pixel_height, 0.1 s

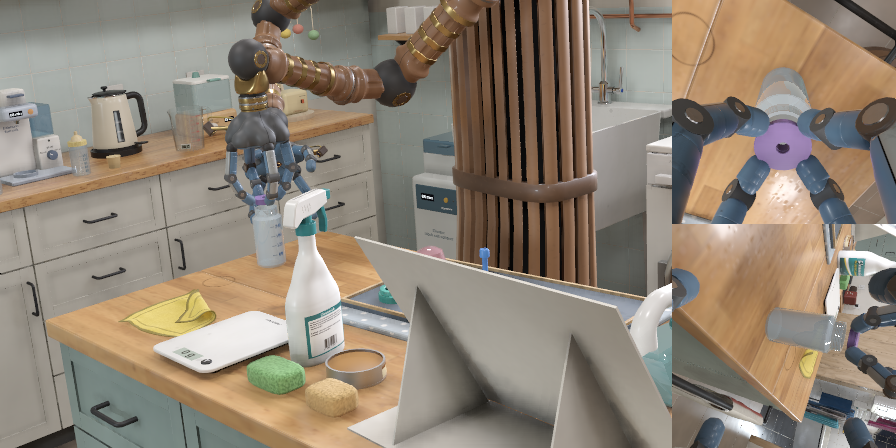R -169 525 2240, 10 42 -90, -67 -64 -37, 169, tips 0 -95 179, 95 0 179, 0 94 179, -95 0 179. L -194 481 2055, 1 100 0, -42 0 91, 39, tips 0 28 178, 30 0 178, 0 -30 178, -29 -1 178. Camera 632, -2 26 96, 100 9 0

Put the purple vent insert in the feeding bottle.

R282192108500500500501t500500500i500500499m500501499r499500499 L264194151500500500485t500496498i493500497m499506498r507501497
